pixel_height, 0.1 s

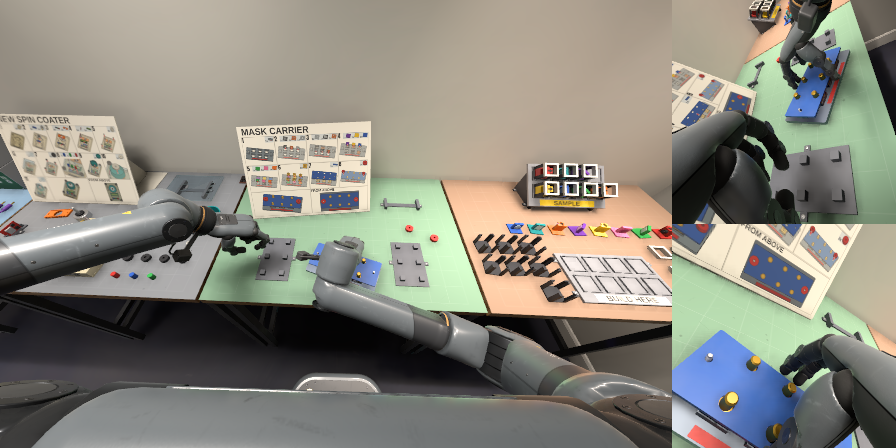R 27 587 324, 0 100 0, 36 0 93, 87, tips 16 -5 124, 28 99 125, 6 98 125, -13 41 60. L -228 512 322, 0 100 0, -89 0 -46, 9, tips 17 -28 108, 26 -64 109, 6 -43 75, -13 -40 66. Base. Camera 618, 0 78 62, 100 0 0

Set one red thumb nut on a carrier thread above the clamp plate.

R344260037500500500486t500509500i499489500m500491500r500499507 L250248106500500500501t500499499i500500500m500500499r500500500 B500500500
